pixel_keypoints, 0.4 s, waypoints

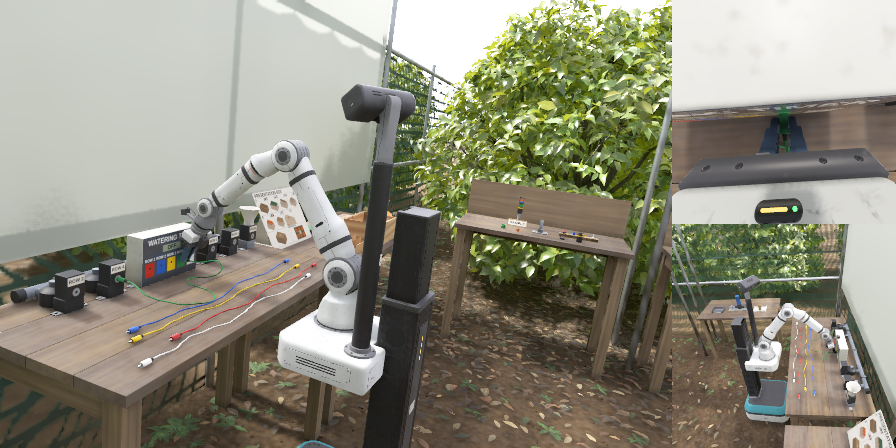R -544 122 1812, -49 80 35, 38 -16 91, 12. Base. Camera 620, 11 -97 -21

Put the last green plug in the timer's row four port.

R363509500346551496355546504 B500500500
